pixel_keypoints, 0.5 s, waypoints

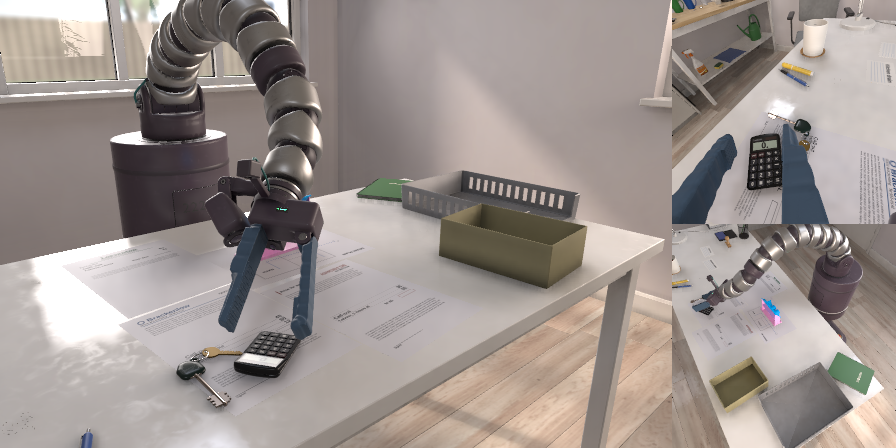R -131 122 670, -24 82 -52, -96 -13 25, 80. Camera 381, 0 -95 -31

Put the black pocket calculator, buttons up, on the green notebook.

R428569509434700511364678510
